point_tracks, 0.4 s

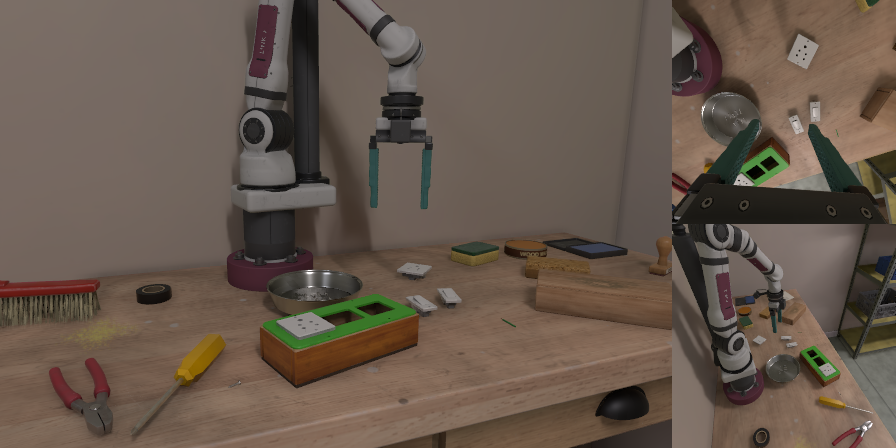R 107 -39 832, 0 98 19, 99 3 -15, 72. Camera 1185, 0 -98 -20
0: (400.1, 127.9, 0.810)
1: (370.9, 199.4, 0.839)
2: (425.6, 200.7, 0.825)

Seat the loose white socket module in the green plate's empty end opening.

0: (410.7, 163.6, 0.900)
1: (385.1, 226.0, 0.940)
2: (433.4, 229.5, 0.908)
